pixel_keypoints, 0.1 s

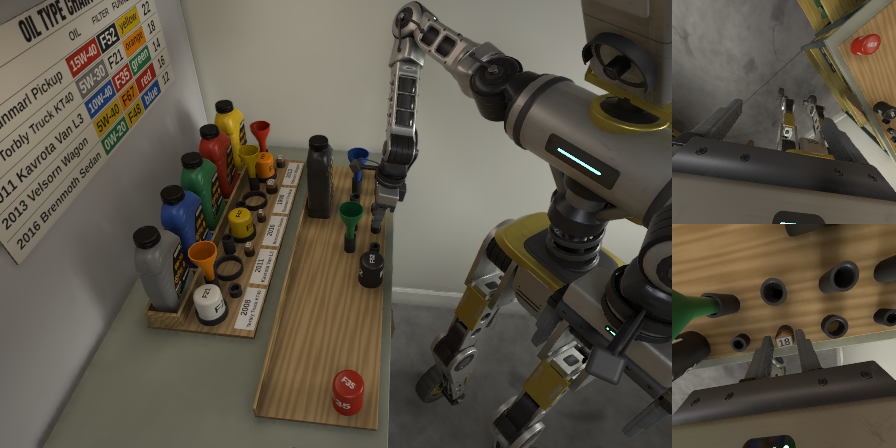R 104 -16 1108, -17 71 69, 8 -69 72, 31. L 277 169 485, 0 72 69, -50 -60 62, 110. Base. Camera 812, 0 -72 -69

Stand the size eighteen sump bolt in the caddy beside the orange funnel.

R551435500539494510540485490 L798633500 B500500500
